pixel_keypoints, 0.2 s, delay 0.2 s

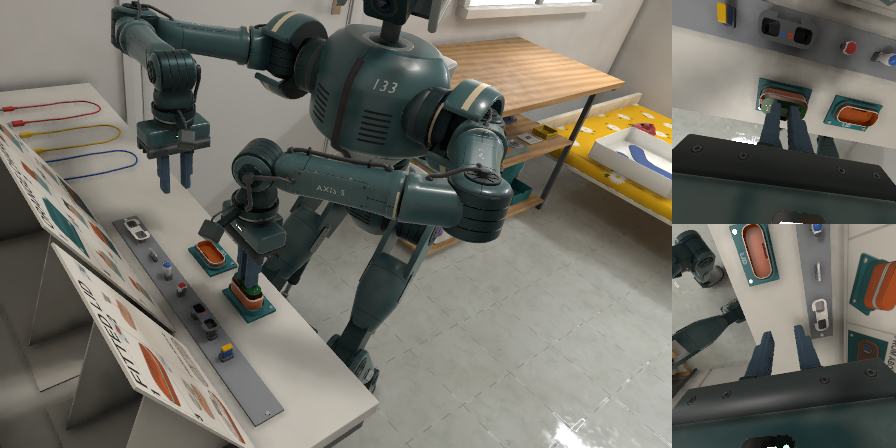R -288 -74 935, -16 80 58, -76 28 -59, 28. L -143 84 848, -17 80 58, -62 -55 56, 11. Base. Camera 1429, 17 -79 -58

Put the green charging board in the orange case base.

R338347500 L417503515408582510414594518
